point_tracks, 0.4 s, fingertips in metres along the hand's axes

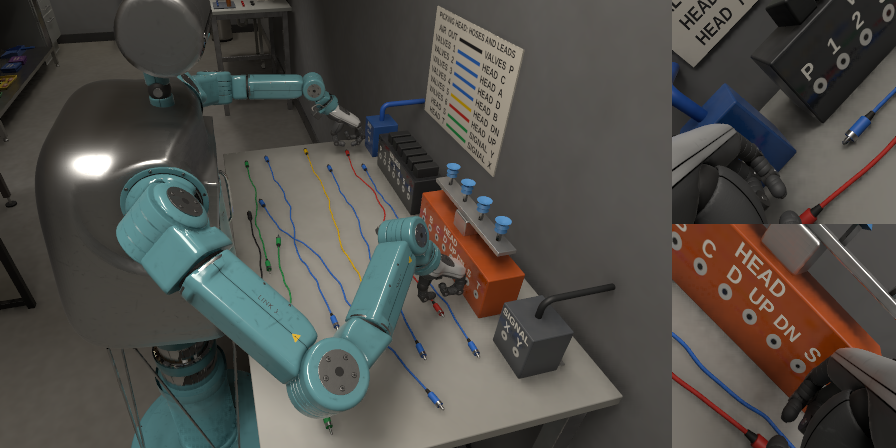R 209 152 942, 0 80 60, 95 -18 24, 7, tips 18 31 106, 18 63 108, 7 44 74. L 38 -245 1473, -1 80 60, -99 8 -12, 7, tips 18 -31 106, 18 -63 108, 6 -44 74. Base. Camera 716, 0 -80 -60
0: (446.8, 252.6, 0.870)
1: (432.0, 299.3, 0.938)
2: (444.1, 296.4, 0.945)
3 thumb: (0.018, 0.031, 0.106)
4 index: (0.018, 0.063, 0.108)
5 middle: (0.007, 0.044, 0.074)
10: (347.7, 110.0, 1.402)
11: (342.7, 146.1, 1.472)
12: (351.0, 145.6, 1.475)
13 thumb: (0.018, -0.031, 0.106)
14 index: (0.018, -0.063, 0.108)
15 middle: (0.006, -0.044, 0.074)
base: (0.000, 0.000, 0.000)

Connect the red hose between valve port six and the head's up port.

0: (441.4, 262.1, 0.897)
1: (427.6, 306.9, 0.965)
2: (439.1, 303.8, 0.972)
3 thumb: (0.017, 0.031, 0.107)
4 index: (0.018, 0.062, 0.107)
10: (348.0, 121.6, 1.412)
11: (343.0, 156.9, 1.482)
12: (351.3, 156.3, 1.485)
13 thumb: (0.018, -0.032, 0.106)
14 index: (0.018, -0.062, 0.108)
15 middle: (0.006, -0.044, 0.075)
